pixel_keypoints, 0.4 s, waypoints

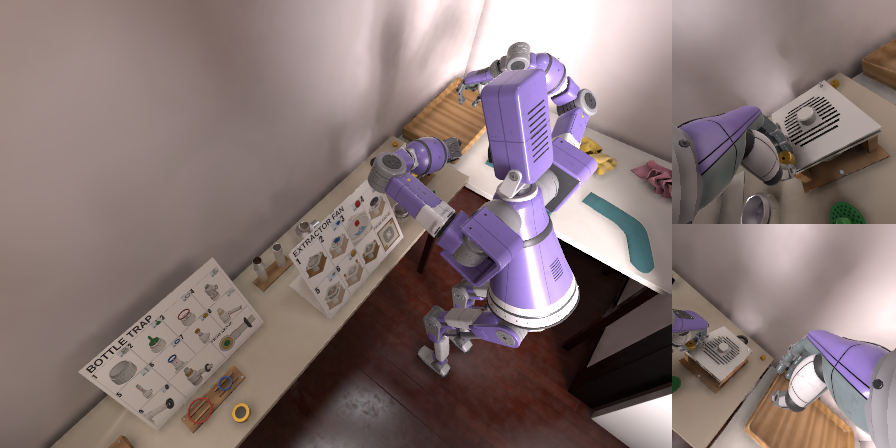R 477 -441 1402, 2 57 82, -86 -41 31, 27, tips 15 26 124, 24 68 125, 6 67 125, -10 40 66. L 304 -192 1491, 2 57 82, 81 47 -35, 18, tips 15 -29 124, 24 -61 125, 6 -63 125, -10 -43 56. Base. Camera 2097, -2 -57 -82

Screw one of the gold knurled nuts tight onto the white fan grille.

R640272500638320499623312501t500500500r500500500 L583390500580427501577421500t501490498i499504499m500505498r500501501 B500500500
